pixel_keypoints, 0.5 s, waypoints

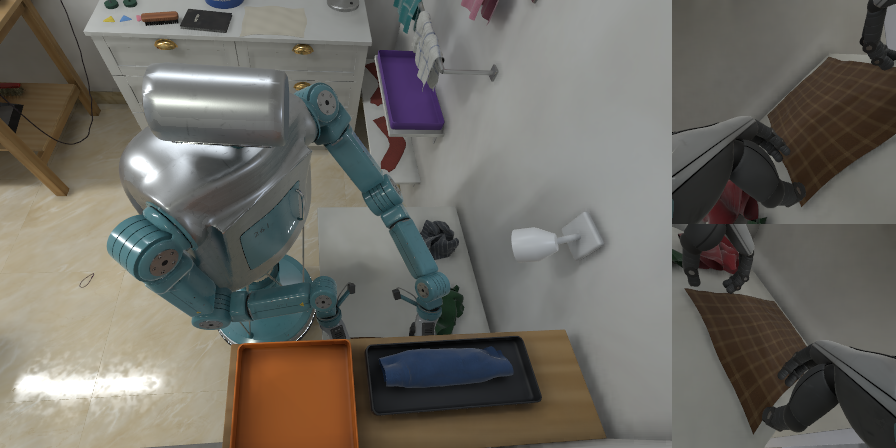R 10 352 998, -8 51 86, 40 80 -44, 44, tips 15 17 124, 21 76 125, 4 76 125. L 227 351 1018, -8 50 86, -7 -86 50, 44, tips 15 -18 124, 21 -76 125, 4 -77 125. Base. Camera 1079, 8 -51 -86

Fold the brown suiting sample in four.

R506668531499669526506696530t500500500i500500500m500500500 L585668526572663525576701522t500500500i500500500m500500500 B500500500
